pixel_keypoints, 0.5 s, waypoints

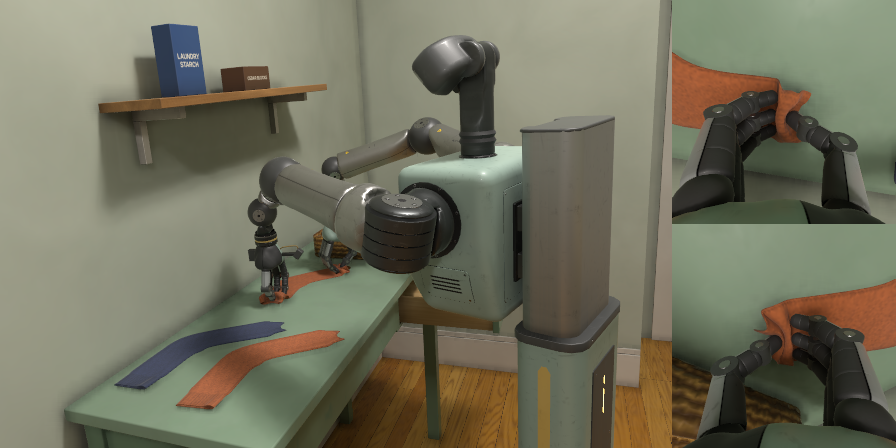R 10 129 1713, 5 97 23, -94 12 -31, 10, tips 0 -11 141, 23 16 145, 0 16 145, -23 17 145. L -169 193 1521, 9 96 27, -23 29 -93, 9, tips 0 11 140, 23 -16 144, 0 -16 144, -23 -15 144. Base. Camera 1362, -8 -97 -24

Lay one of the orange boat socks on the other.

R498505499503561498497562500t500507499i500493499m500493499r500493500 L432540504436604507439600502t500494500i500507500m500508500r500507500 B500500500
